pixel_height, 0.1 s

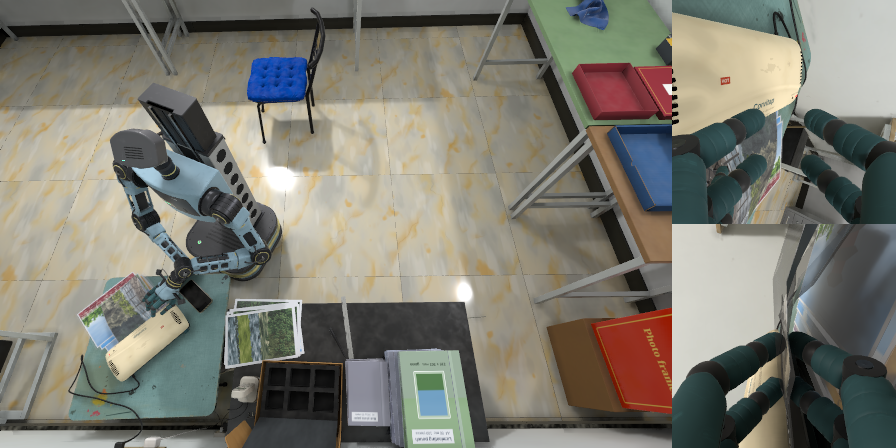R -872 1408 289, -73 7 -68, -13 96 24, 0, tips 18 -6 132, 19 9 133, -19 8 133, -19 -7 132. L -761 1291 233, -59 47 -66, -31 -88 -35, 25, tips 19 21 131, 19 -20 131, -19 -20 131, -19 20 131. Base. Camera 1462, -2 90 43, 100 2 0

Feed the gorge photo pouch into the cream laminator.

R148302053500500500500t500528481i500459469m500461470r500537471 L155309171500500500499t500500500i500500500m500500500r500500500
